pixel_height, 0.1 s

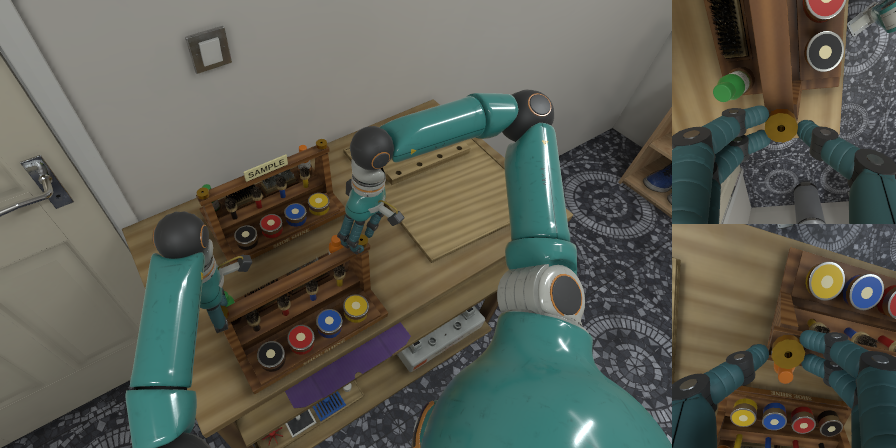R 48 741 541, -3 100 -6, -66 -6 -75, 27, tips 0 -22 145, 12 21 145, -12 23 146. L -219 741 373, 1 100 0, 40 -1 -92, 22, tips 0 19 145, 12 -21 147, -12 -19 146. Base. Camera 924, -1 79 61, 100 1 0

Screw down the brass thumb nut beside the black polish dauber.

R361237183501446499503t500498500i500501500m500500501 L219311183499445500503t500502500i500499500m500499500 B500500500
